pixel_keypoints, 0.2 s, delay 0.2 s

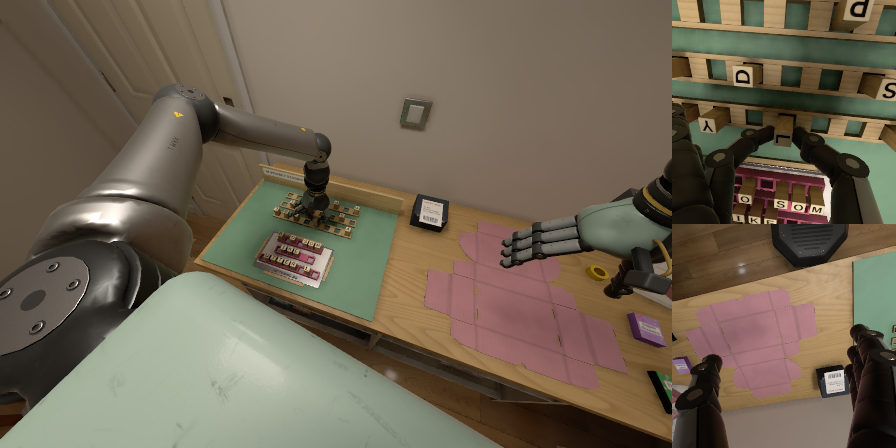R 367 74 367, 0 61 80, -88 -37 28, 126, tips 0 -75 145, 23 74 147, 0 74 147, -23 74 147. L -75 -20 837, -8 57 82, 94 32 -13, 13, tips 0 16 145, 23 -97 134, 0 -15 146, -23 -93 137. Base. Head 28 53. Camera 713, 0 -60 -80

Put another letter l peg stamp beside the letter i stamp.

R801500498 L476448448478484455473482451t500492497i500509506m500512495r500504503 B500500500
